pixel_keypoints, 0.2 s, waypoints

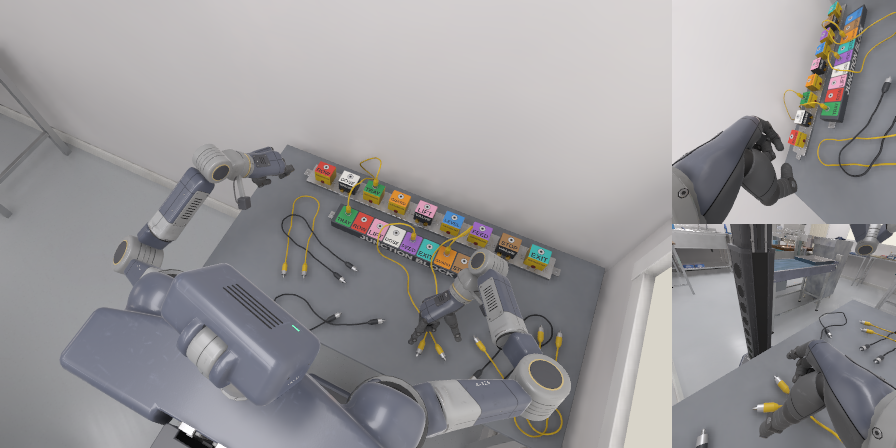R 248 289 1160, 4 85 52, -100 6 -1, 72, tips 15 -12 123, 16 106 124, 6 44 74, -10 40 66, -21 39 60. L -161 -118 1225, 1 23 97, -91 40 -9, 10, tips 17 -29 106, 17 -65 108, 6 -43 74, -10 -40 66, -21 -39 59. Base. Camera 1236, -3 -49 -87

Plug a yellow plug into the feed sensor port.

R600606507618656508583665504t500500500i500500500m500500500r500500500l499500500 L432408500431437499445428500t500500500i500500500m500500500r500500499l500500500 B500500500
